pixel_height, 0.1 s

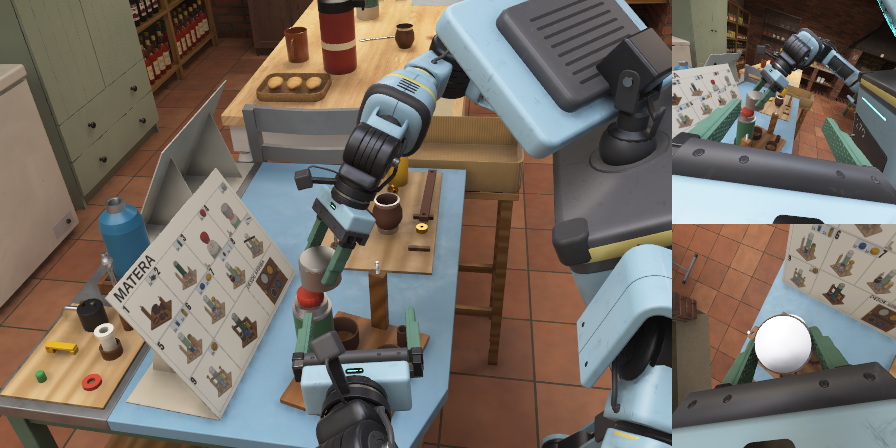R -76 642 815, -46 86 -22, -43 0 90, 67. L -13 525 553, 5 7 100, 100 -5 -4, 110. Base. Camera 909, -4 57 82, 100 8 0

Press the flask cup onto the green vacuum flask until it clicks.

R309268261499500501489 L358321384
